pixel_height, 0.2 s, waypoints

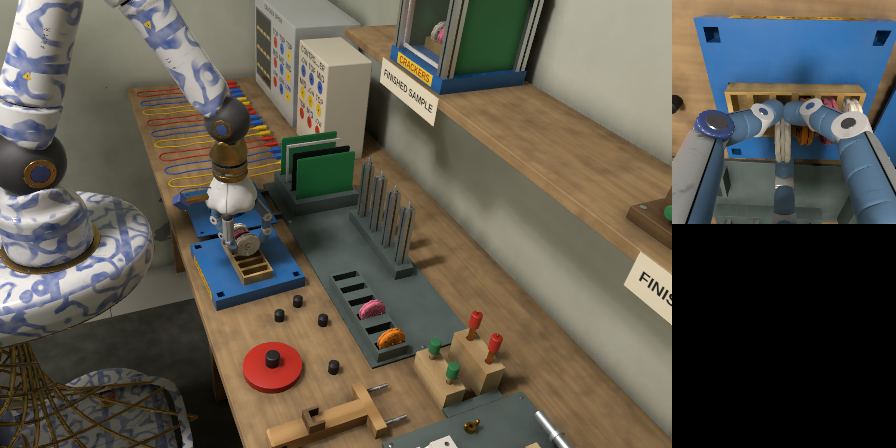R -144 659 827, 1 100 0, 4 0 100, 32, tips 0 -8 146, 6 4 145, -49 29 148. Base. Camera 737, 4 59 81, 100 -7 0

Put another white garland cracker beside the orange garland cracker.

R233245069500500500485t500502499i496499498m504497500 B500500500
